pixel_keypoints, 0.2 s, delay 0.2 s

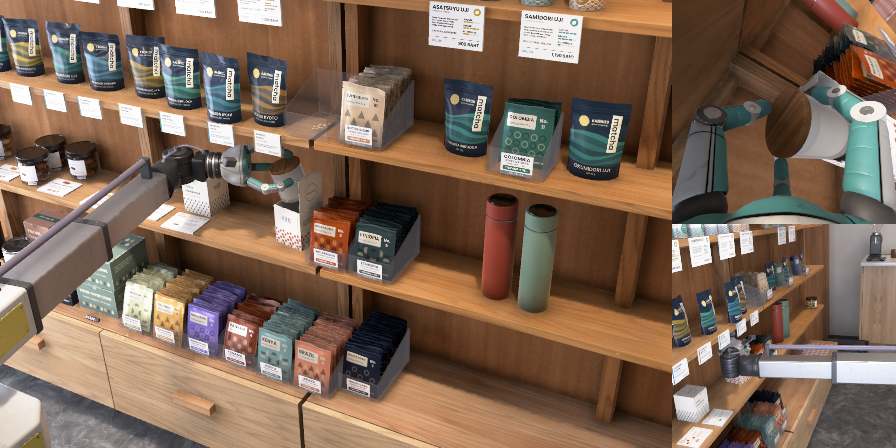R -104 -129 1821, 100 1 -8, 3 87 49, 58, tips 0 -25 143, 41 18 146, -37 16 145. Camera 955, -3 -87 -49

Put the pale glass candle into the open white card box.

R401414498454397501455435497t500500500i480494496m519495495
